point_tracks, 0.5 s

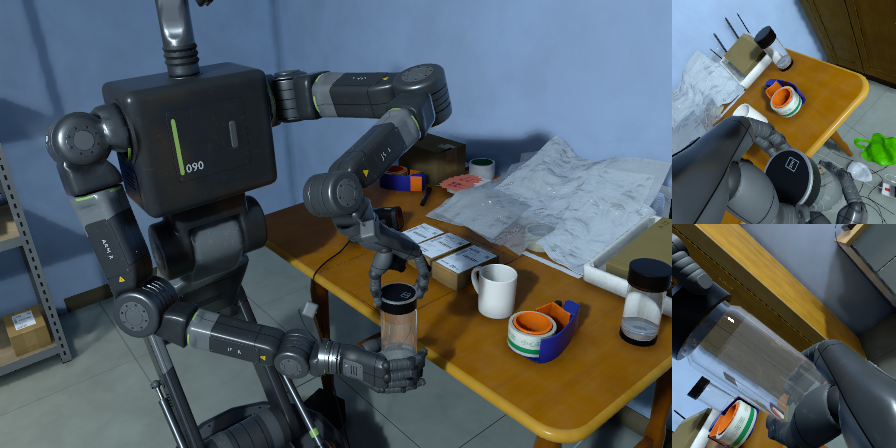R 146 228 1027, 91 -19 36, 40 36 -84, 23, tips 15 24 122, 20 67 123, 4 56 123, -12 61 120, -27 85 110. L 107 119 961, 5 91 40, -94 18 -30, 58, tips 16 -9 125, 24 -81 125, 6 -82 125, -10 -43 56, -22 -42 51. Camera 725, -7 -90 -42
0: (355.5, 366.8, 0.984)
1: (408.7, 341.7, 1.045)
2: (421.0, 354.7, 1.009)
3: (0.015, 0.024, 0.122)
4: (0.020, 0.067, 0.123)
5: (0.004, 0.056, 0.123)
6: (-0.012, 0.061, 0.120)
7: (-0.027, 0.085, 0.110)
10: (397.4, 228.7, 0.912)
11: (376.8, 297.6, 0.949)
12: (417.9, 287.8, 0.973)
13: (0.016, -0.009, 0.125)
14: (0.024, -0.081, 0.125)
15: (0.006, -0.082, 0.125)
16: (-0.010, -0.043, 0.056)
17: (-0.022, -0.042, 0.051)

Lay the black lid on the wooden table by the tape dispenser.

0: (355.9, 366.1, 0.985)
1: (411.1, 343.6, 1.040)
2: (419.1, 352.0, 1.016)
3: (0.019, 0.054, 0.113)
4: (0.020, 0.056, 0.121)
5: (0.005, 0.049, 0.120)
6: (-0.011, 0.055, 0.117)
10: (397.9, 227.3, 0.913)
11: (380.7, 295.0, 0.952)
12: (414.0, 287.0, 0.972)
13: (0.019, -0.050, 0.115)
14: (0.022, -0.060, 0.121)
15: (0.006, -0.060, 0.119)
16: (-0.010, -0.043, 0.055)
